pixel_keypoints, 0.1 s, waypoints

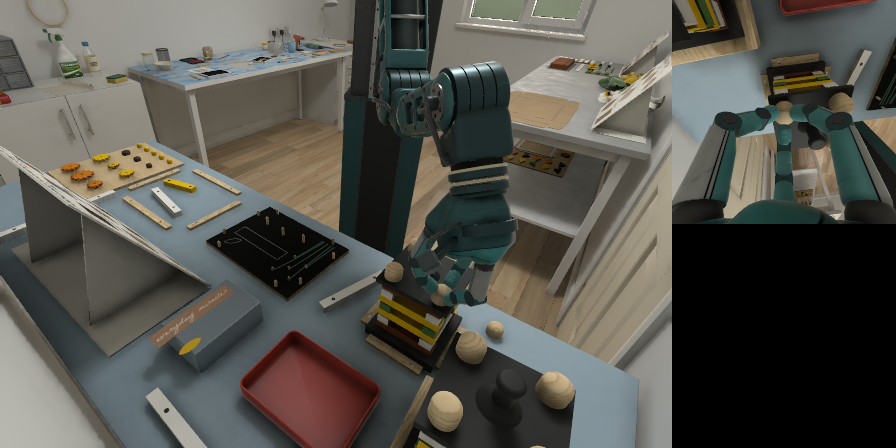R 149 85 471, -5 74 67, -28 -66 70, 16, tips 0 -16 153, 14 8 152, -15 8 153. Base. Camera 501, 3 -81 -58

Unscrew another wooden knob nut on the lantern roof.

R633499511613607516599583505t500500500i500500500m500500499 B500500501
